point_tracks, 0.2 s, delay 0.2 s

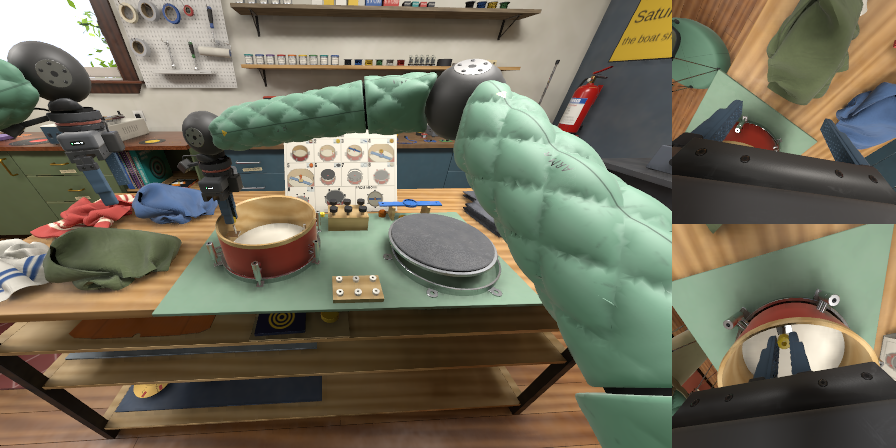R -277 -18 597, 0 84 54, -3 -54 84, 16. L -479 -77 494, 0 85 53, -48 -47 74, 110. Base. Head 1 32. Camera 422, 1 -84 -54
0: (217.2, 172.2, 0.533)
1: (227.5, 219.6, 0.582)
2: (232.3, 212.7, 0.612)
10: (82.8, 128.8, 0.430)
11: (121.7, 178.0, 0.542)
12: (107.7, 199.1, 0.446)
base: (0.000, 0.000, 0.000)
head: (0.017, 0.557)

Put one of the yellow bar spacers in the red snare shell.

0: (220.6, 183.9, 0.548)
1: (231.3, 227.5, 0.604)
2: (233.8, 223.4, 0.621)
10: (83.0, 128.9, 0.430)
11: (121.8, 178.0, 0.543)
12: (107.9, 199.1, 0.446)
head: (0.020, 0.557)
